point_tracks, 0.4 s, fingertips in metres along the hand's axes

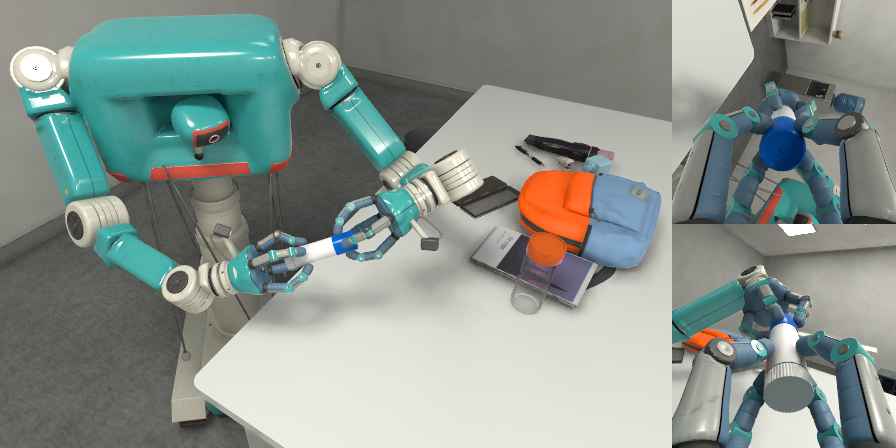R -55 52 742, 94 -29 -17, 23 92 -31, 28, tips 0 -20 123, 22 0 123, 0 22 123, -19 0 122. L 16 28 731, -86 51 -5, 10 7 -99, 27, tips 0 20 121, 21 0 122, 0 -20 122, -19 0 121. Camera 678, 0 -79 -62
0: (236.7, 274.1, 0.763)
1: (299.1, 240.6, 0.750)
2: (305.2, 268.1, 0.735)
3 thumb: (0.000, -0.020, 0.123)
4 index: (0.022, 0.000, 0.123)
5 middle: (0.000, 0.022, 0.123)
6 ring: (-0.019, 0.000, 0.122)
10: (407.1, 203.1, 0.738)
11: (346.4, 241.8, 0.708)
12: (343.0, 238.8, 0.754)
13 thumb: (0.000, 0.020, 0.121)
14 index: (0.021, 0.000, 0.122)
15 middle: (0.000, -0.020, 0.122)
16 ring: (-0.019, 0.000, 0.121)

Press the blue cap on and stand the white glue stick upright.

0: (227.7, 277.2, 0.765)
1: (288.0, 236.2, 0.756)
2: (297.3, 279.4, 0.733)
3 thumb: (0.000, -0.036, 0.124)
4 index: (0.037, 0.000, 0.123)
5 middle: (0.000, 0.038, 0.123)
6 ring: (-0.036, 0.000, 0.123)
10: (409.6, 202.0, 0.737)
11: (348.5, 240.3, 0.714)
12: (345.9, 238.3, 0.746)
13 thumb: (0.000, -0.007, 0.103)
14 index: (-0.019, -0.002, 0.090)
15 middle: (0.000, 0.019, 0.090)
16 ring: (0.019, -0.002, 0.089)
